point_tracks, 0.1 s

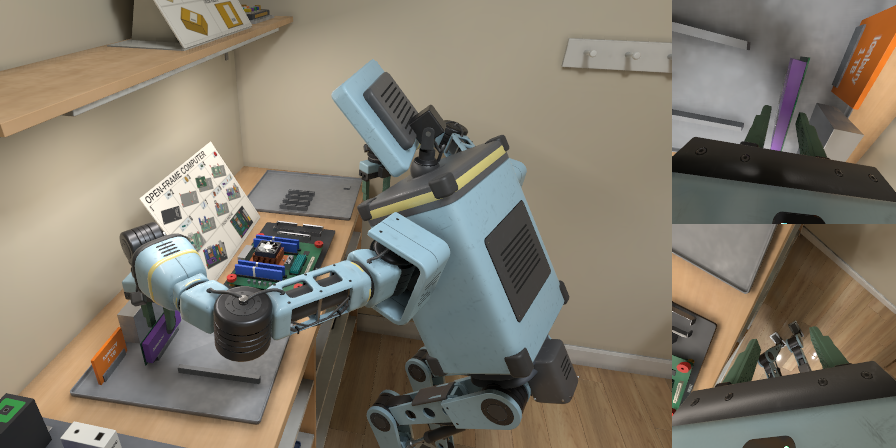R 130 -96 1532, -2 87 50, 84 -26 48, 70. L -392 219 1046, -1 87 49, -99 -9 13, 36. Base. Camera 786, 2 -87 -50
0: (376.9, 159.4, 1.472)
1: (363.7, 196.8, 1.510)
2: (385.4, 190.5, 1.554)
10: (150.3, 277.2, 0.987)
11: (148.4, 319.4, 1.049)
12: (171.6, 322.4, 1.042)
base: (0.000, 0.000, 0.000)

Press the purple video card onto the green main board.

0: (376.9, 159.3, 1.472)
1: (363.7, 196.8, 1.510)
2: (385.4, 190.5, 1.554)
10: (151.0, 280.5, 0.991)
11: (149.0, 322.3, 1.054)
12: (172.2, 325.2, 1.047)
